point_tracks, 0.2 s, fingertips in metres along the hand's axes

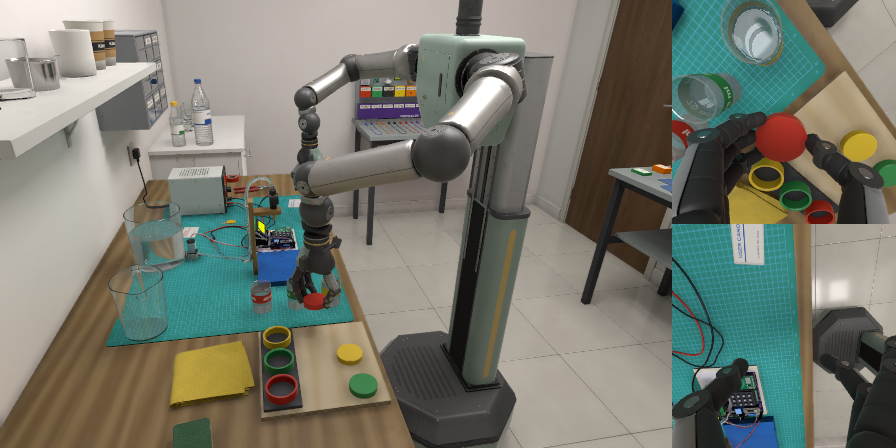R -94 -141 1647, -1 91 42, 99 -6 14, 80, tips 0 -50 145, 23 102 129, 0 48 146, -23 102 130. L -47 179 1087, -2 90 43, 79 28 -55, 51, tips 0 31 144, 23 -28 146, 0 -37 147, -23 -30 146. Base. Camera 710, 1 -91 -42
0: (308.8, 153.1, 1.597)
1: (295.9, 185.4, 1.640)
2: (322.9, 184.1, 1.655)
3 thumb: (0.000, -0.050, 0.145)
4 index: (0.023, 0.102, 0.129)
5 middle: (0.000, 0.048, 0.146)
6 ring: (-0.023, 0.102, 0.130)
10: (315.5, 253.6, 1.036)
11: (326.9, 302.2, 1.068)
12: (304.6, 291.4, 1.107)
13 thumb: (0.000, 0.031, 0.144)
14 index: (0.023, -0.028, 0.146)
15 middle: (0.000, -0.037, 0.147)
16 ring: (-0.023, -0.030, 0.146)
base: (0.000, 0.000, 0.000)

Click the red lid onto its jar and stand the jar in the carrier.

0: (308.9, 153.0, 1.597)
1: (295.9, 185.3, 1.640)
2: (323.0, 184.1, 1.655)
10: (297.4, 241.7, 1.047)
11: (307.4, 288.7, 1.084)
12: (289.4, 281.4, 1.112)
13 thumb: (0.000, -0.011, 0.123)
14 index: (0.023, -0.006, 0.139)
15 middle: (0.000, -0.002, 0.137)
16 ring: (-0.023, -0.004, 0.138)
